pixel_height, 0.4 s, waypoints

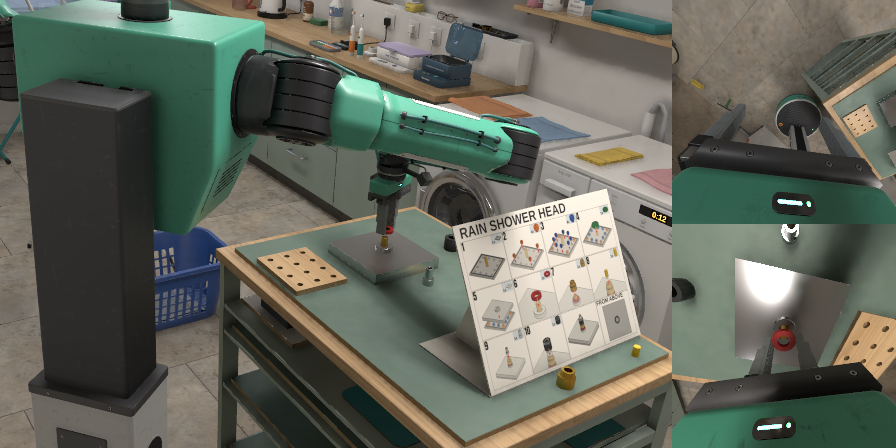R 166 738 1661, 0 100 1, -55 0 -83, 32. L -407 431 1857, 0 100 0, 96 0 -27, 110. Base. Camera 837, 3 41 91, 100 -7 0

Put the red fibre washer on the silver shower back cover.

R384231083500483499495 L144052406 B500500500
